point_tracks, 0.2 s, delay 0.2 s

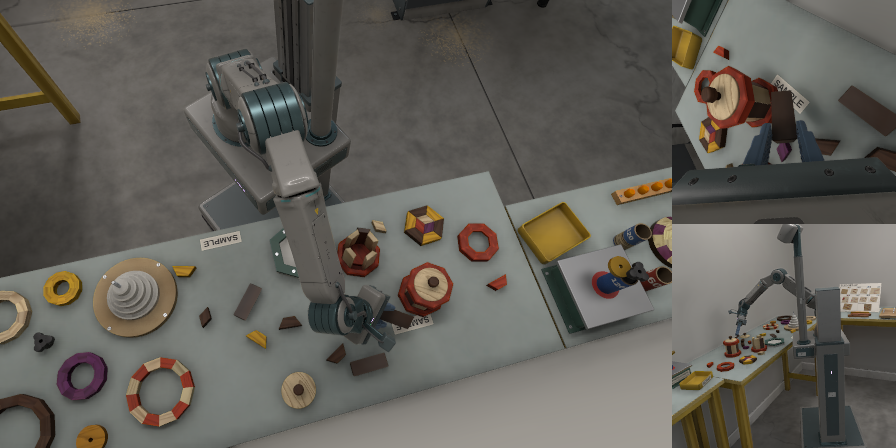R 107 200 994, 51 18 84, -44 89 8, 31. Base. Camera 1097, 6 -36 -93
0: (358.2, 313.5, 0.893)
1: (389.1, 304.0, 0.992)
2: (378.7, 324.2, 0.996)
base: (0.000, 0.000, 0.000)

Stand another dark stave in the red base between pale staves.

0: (359.3, 305.8, 0.876)
1: (377.8, 293.7, 0.988)
2: (363.2, 301.7, 0.996)
